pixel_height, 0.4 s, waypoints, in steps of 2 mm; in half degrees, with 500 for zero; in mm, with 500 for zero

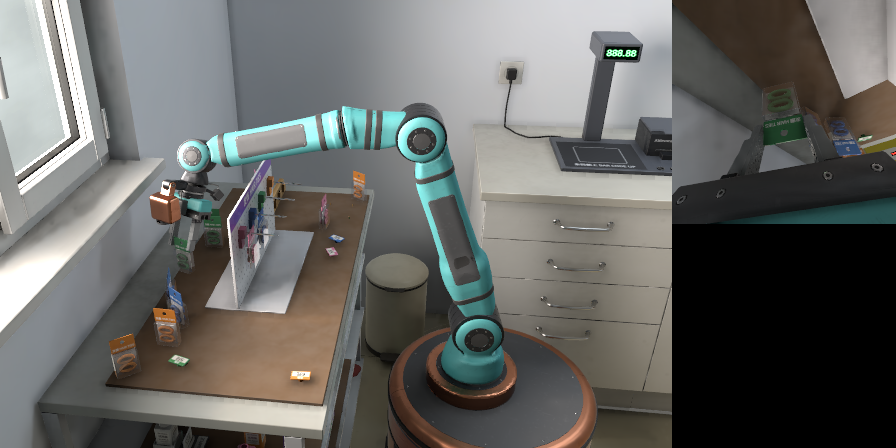R -400 829 1439, -22 91 -36, 86 1 -50, 49. Camera 1768, -1 48 88, 100 1 0

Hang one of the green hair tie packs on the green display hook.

R202190538507522521498
